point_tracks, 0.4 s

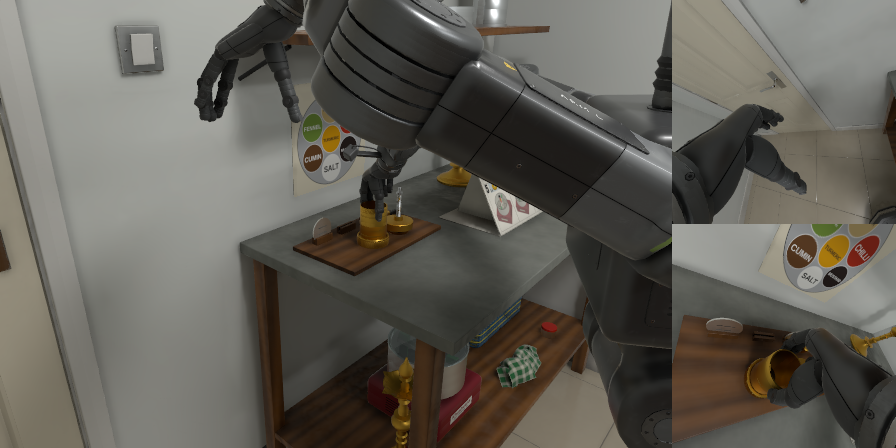R 90 -34 1208, 0 92 38, -27 -37 89, 59, tips 15 10 124, 24 84 125, 6 84 125, -10 40 62, -21 40 56. L -112 -154 685, 0 92 38, 97 9 -23, 96, tips 15 12 123, 21 -106 124, 4 -106 125, -13 -107 122, -28 -104 102. Base. Camera 530, 0 -92 -38
0: (373.6, 160.8, 1.162)
1: (377.9, 214.8, 1.173)
2: (366.9, 203.5, 1.243)
3: (0.015, 0.010, 0.124)
4: (0.024, 0.084, 0.125)
5: (0.006, 0.084, 0.125)
6: (-0.010, 0.040, 0.062)
7: (-0.021, 0.040, 0.056)
10: (247.4, 16.4, 0.640)
11: (293.6, 112.9, 0.672)
12: (214.8, 109.4, 0.699)
13: (0.015, 0.012, 0.123)
14: (0.021, -0.106, 0.124)
15: (0.004, -0.106, 0.125)
16: (-0.013, -0.107, 0.122)
17: (-0.028, -0.104, 0.102)
base: (0.000, 0.000, 0.000)

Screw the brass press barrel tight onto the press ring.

0: (373.7, 162.5, 1.164)
1: (366.7, 214.9, 1.184)
2: (377.4, 206.4, 1.237)
3: (0.016, 0.034, 0.121)
4: (0.023, 0.070, 0.125)
5: (0.006, 0.072, 0.123)
6: (-0.010, 0.041, 0.058)
7: (-0.021, 0.041, 0.053)
10: (247.3, 16.5, 0.639)
11: (293.6, 112.9, 0.672)
12: (214.7, 109.5, 0.699)
